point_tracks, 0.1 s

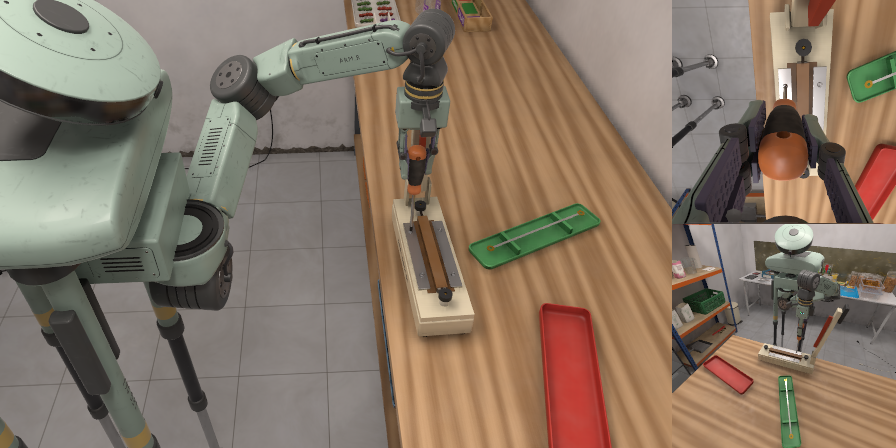R 147 -110 1080, 1 74 68, 100 -3 1, 31. Base. Camera 889, -1 -73 -68
0: (420.9, 106.4, 0.998)
1: (401.4, 163.5, 1.079)
2: (429.0, 162.9, 1.080)
base: (0.000, 0.000, 0.000)

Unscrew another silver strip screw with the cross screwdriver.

0: (421.0, 105.4, 0.997)
1: (404.8, 164.6, 1.073)
2: (425.6, 160.1, 1.083)
